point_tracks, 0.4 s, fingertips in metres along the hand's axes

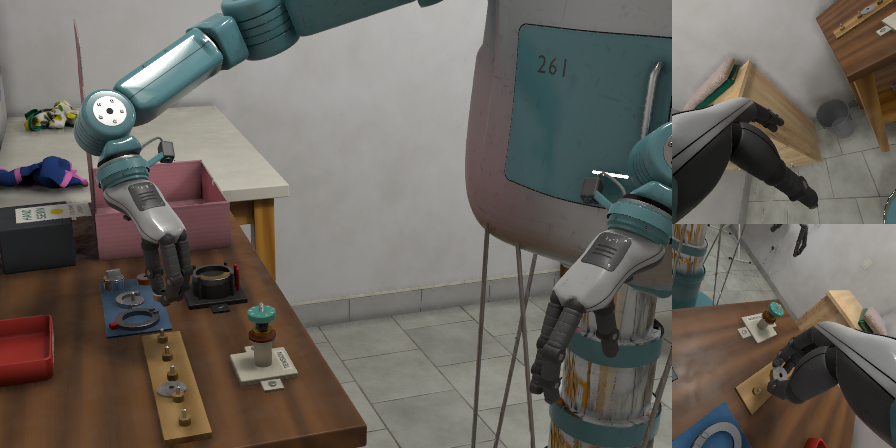R -214 81 1053, 0 94 33, 63 26 -73, 18, tips 15 30 124, 24 62 125, 6 65 125. L 241 140 835, 0 94 33, 75 -22 63, 96, tips 15 12 123, 21 -106 124, 4 -106 125. Camera 1306, 0 -94 -33
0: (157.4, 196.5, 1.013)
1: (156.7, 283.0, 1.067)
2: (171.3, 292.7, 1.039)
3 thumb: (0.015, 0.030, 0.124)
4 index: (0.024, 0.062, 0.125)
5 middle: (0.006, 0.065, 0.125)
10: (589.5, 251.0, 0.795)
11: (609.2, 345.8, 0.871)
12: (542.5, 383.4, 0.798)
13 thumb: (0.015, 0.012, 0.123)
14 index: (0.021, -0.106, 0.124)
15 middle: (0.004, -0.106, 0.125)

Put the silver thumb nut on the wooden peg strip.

0: (154.7, 223.7, 1.029)
1: (159.8, 309.2, 1.078)
2: (162.1, 316.7, 1.058)
3 thumb: (0.017, 0.048, 0.118)
4 index: (0.022, 0.054, 0.123)
5 middle: (0.006, 0.055, 0.122)
10: (589.7, 251.0, 0.795)
11: (609.4, 345.8, 0.871)
12: (542.8, 383.5, 0.798)
